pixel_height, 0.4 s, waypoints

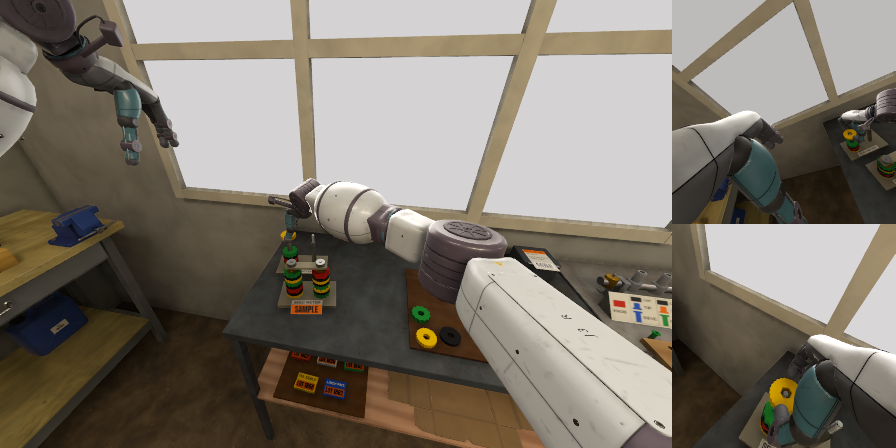R -179 506 759, -29 96 -3, -10 0 100, 29, tips 25 25 135, 24 93 137, 9 55 79. L -399 132 540, 0 100 0, 7 0 -100, 119, tips 22 14 152, 30 -130 154, 6 -130 154. Base. Camera 661, 0 52 86, 100 0 0

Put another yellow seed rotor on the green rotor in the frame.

R288242118500500500485t500509497i501491497m500499501 L152146530 B500500500
